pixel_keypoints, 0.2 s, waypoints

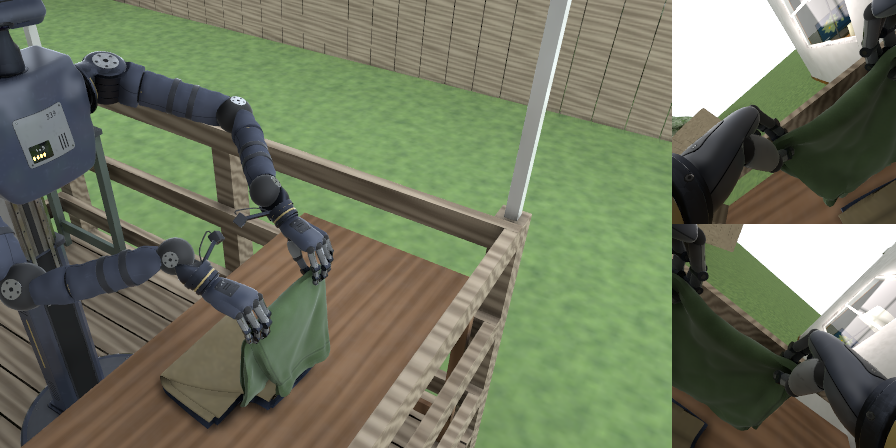R -157 213 1255, 30 83 47, 86 -3 -51, 5, tips 18 40 123, 21 60 126, 4 59 125, -13 55 122, -28 55 109. L -52 119 1387, 21 91 36, -72 -10 69, 3, tips 17 -40 123, 21 -59 126, 5 -58 125, -13 -54 122, -28 -54 109. Base. Camera 1224, 2 -81 -59

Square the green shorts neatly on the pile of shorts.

R405588494423657493430658496t499518493i499486495m500495498r501499499l500500500 L468507495477579494483581497t501481492i500514495m500504498r500501499l500500500 B500500500
